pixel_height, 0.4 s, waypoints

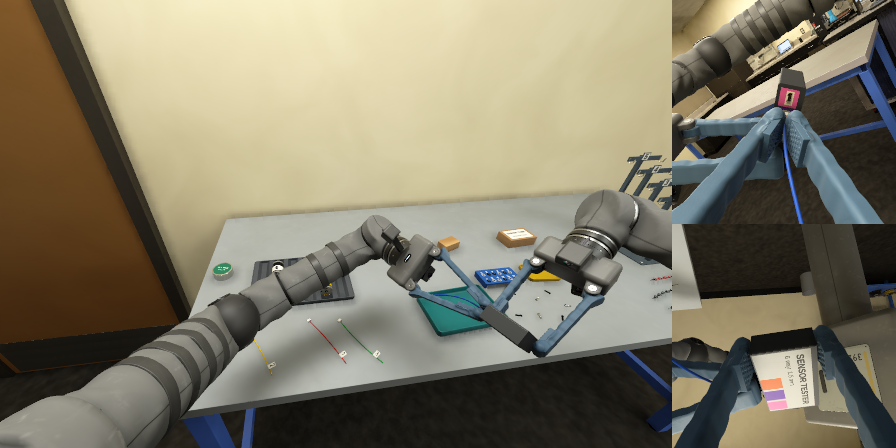R 277 354 268, -72 51 -47, 53 -4 -85, 53. L 223 332 286, 54 -5 -84, -59 69 -42, 0. Camera 599, 0 53 85, 100 0 0

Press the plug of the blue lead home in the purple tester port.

R516326245500501500490 L484312267499505499500
